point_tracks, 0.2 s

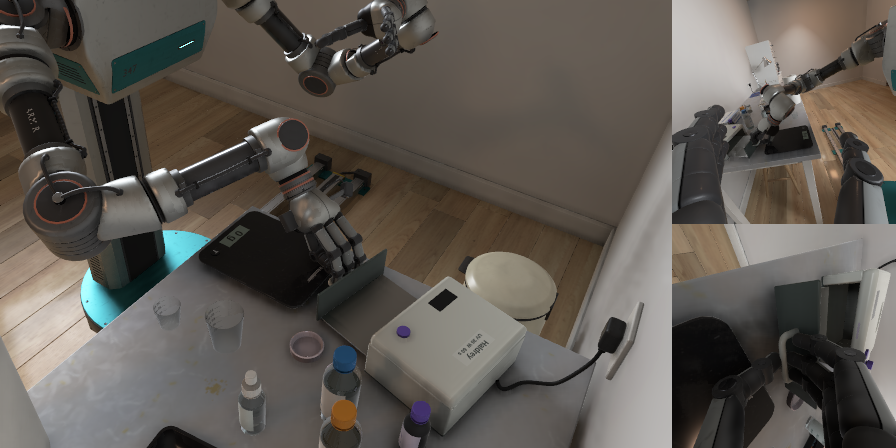R 8 79 999, 45 89 10, 54 -18 -82, 3, tips 0 -11 145, 23 18 146, 0 10 147, -23 10 147. L 36 -354 1131, -49 59 -64, -84 -12 53, 126, tips 0 76 145, 23 -74 147, 0 -74 147, -23 -74 147. Camera 1495, 6 -76 -64
0: (307.8, 206.5, 0.987)
1: (336.1, 270.2, 1.009)
2: (343.4, 268.6, 0.990)
3: (0.000, -0.011, 0.145)
4: (0.023, 0.018, 0.146)
5: (0.000, 0.010, 0.147)
6: (-0.023, 0.010, 0.147)
10: (381.1, 16.6, 1.208)
11: (322.4, 41.2, 1.170)
12: (387.4, 37.4, 1.092)
13: (0.000, 0.076, 0.145)
14: (0.023, -0.074, 0.147)
15: (0.000, -0.074, 0.147)
16: (-0.023, -0.074, 0.147)

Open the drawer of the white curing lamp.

0: (308.9, 206.9, 0.987)
1: (336.4, 270.7, 1.010)
2: (344.3, 269.1, 0.990)
3: (0.000, -0.012, 0.145)
4: (0.023, 0.019, 0.146)
6: (-0.023, 0.011, 0.147)
10: (381.3, 16.7, 1.208)
11: (322.6, 41.3, 1.170)
12: (387.6, 37.5, 1.092)
